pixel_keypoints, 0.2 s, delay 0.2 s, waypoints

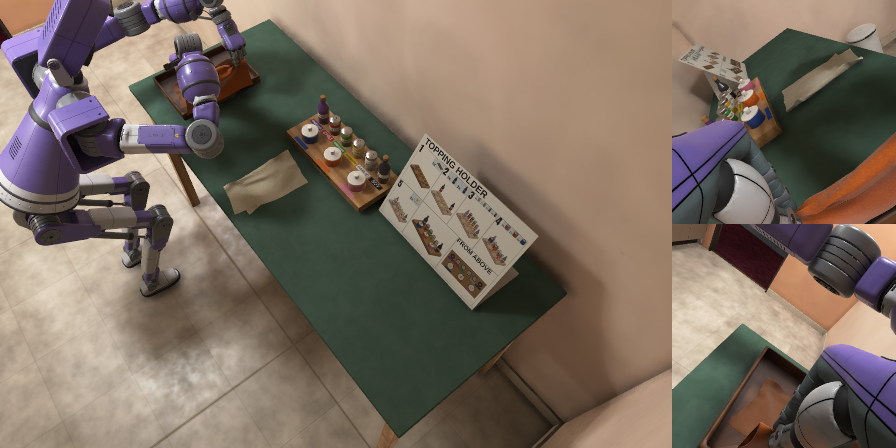R -503 -479 1710, 3 54 84, -61 -66 44, 0, tips 15 42 126, 16 55 127, 6 45 63, -10 43 56. L -349 -563 1790, 4 55 83, -61 -65 46, 0, tips 15 -36 126, 17 -51 125, 6 -45 63, -10 -43 56. Base. Camera 1367, -1 -52 -85

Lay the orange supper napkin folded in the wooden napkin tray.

R338240518349284519346280518t501515495i503482494m500500500r500500500 L392217519396256520400263518t501482495i502512496m500500500r500501501 B500500500
